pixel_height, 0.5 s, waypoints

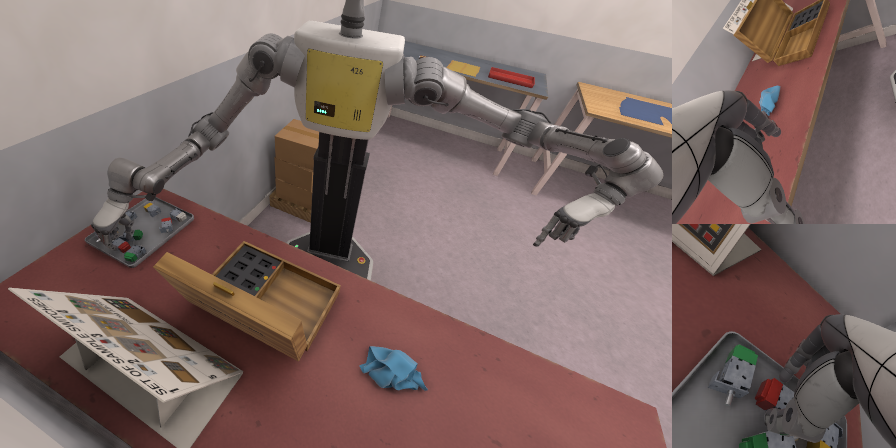R -620 807 646, -7 100 3, -44 -1 -90, 20, tips 14 25 134, 16 76 136, 7 47 80, -11 44 72. L 666 573 562, 3 100 -9, 94 0 33, 73, tips 9 10 133, 17 -111 135, 6 -47 80, -11 -43 71. Base. Camera 847, 7 71 70, 100 -10 0

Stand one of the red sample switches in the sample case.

R122244022500498500490t501506500i501491499m499500500r500500500 L553237274499499500501t500500500i500498500m500500500r500499500 B500500500
